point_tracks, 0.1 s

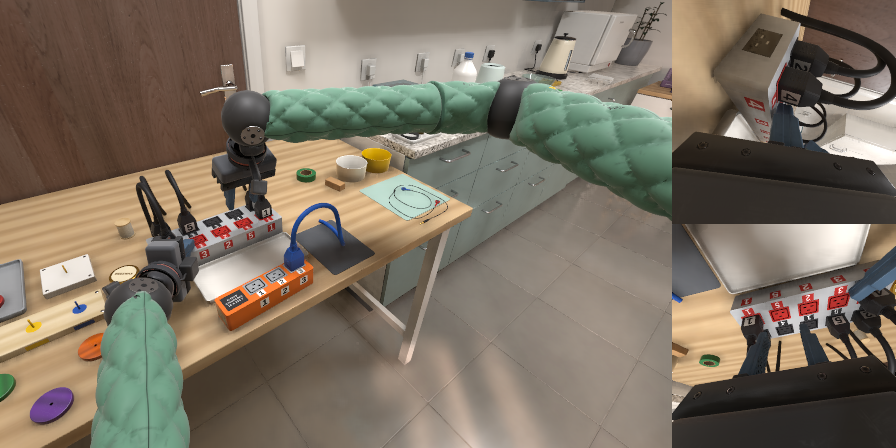R -200 -52 711, -27 58 77, -77 34 -54, 43. L -304 44 686, -7 -39 92, 3 -92 -38, 0. Camera 511, 4 -81 -59
0: (244.8, 157.2, 0.619)
1: (254.3, 194.0, 0.728)
2: (227.0, 203.1, 0.694)
10: (163.0, 275.4, 0.576)
11: (186.0, 240.0, 0.683)
12: (187.4, 248.8, 0.690)

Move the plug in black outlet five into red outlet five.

0: (216.6, 164.0, 0.594)
1: (231.1, 201.5, 0.702)
2: (201.6, 211.3, 0.669)
10: (166.0, 279.8, 0.589)
11: (188.9, 246.8, 0.698)
12: (190.1, 255.5, 0.705)
